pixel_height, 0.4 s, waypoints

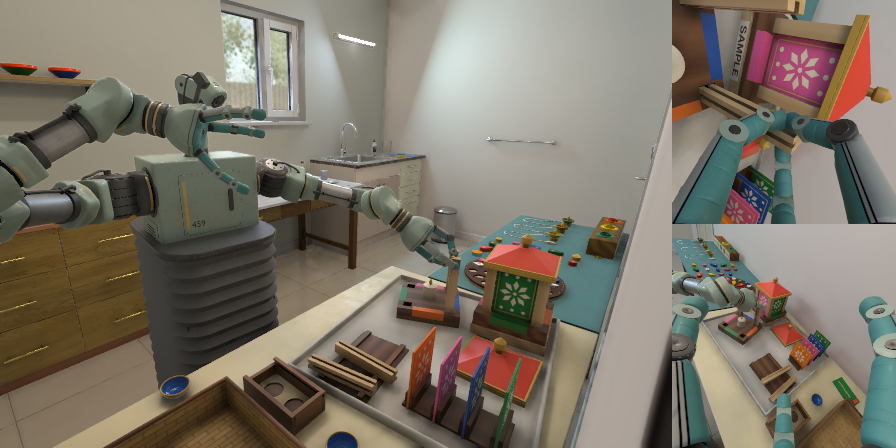R -153 56 665, 95 28 13, 6 23 -97, 142, tips 0 -82 147, 71 41 147, -71 41 147. L 299 348 818, 79 56 -27, 61 -66 44, 11, tips 0 7 145, 6 0 145, -23 -14 146. Base. Camera 521, 0 30 96, 100 -1 0

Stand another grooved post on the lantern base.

R252145465499500501500 L451264162500500501511t500477484i470514474m535521476
